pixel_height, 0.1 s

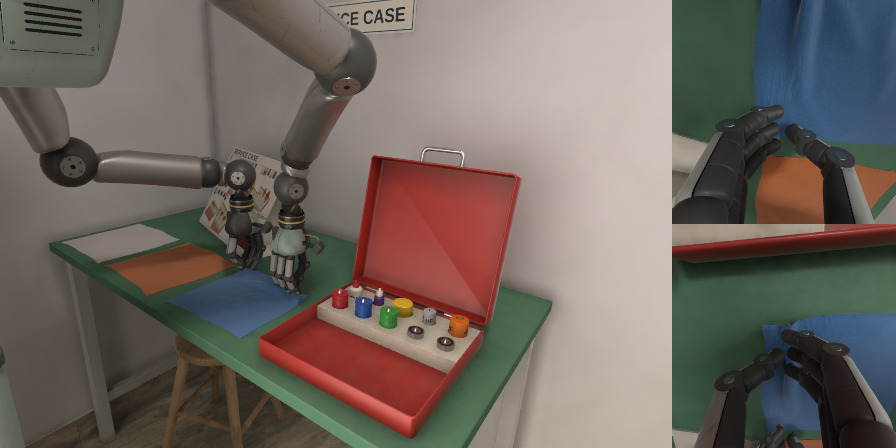R -91 445 890, 1 100 0, -60 0 -80, 2, tips 0 -8 143, 23 6 146, 0 11 147, -23 6 146. L -228 444 1006, 0 100 1, -61 1 -79, 6, tips 0 11 144, 23 -9 147, 0 -12 148, -23 -9 147. Base. Camera 481, 1 31 95, 100 -2 0

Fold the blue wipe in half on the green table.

R291284036500500500534t500481502i500517501m500515500r500517501 L244262037500500500548t500526500i500476499m500477499r500477499 B500500500
